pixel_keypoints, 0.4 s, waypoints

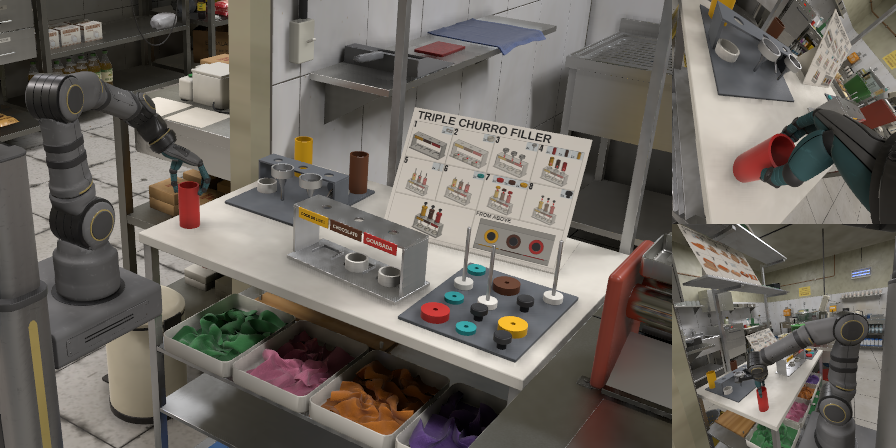R -338 -81 2099, -3 91 41, 100 4 0, 42, tips 13 10 104, 18 65 106, 3 65 105. Base. Camera 890, 3 -91 -41

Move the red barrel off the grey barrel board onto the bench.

R352373500338446500368448500t500497500i500504500m500504500 B500500500
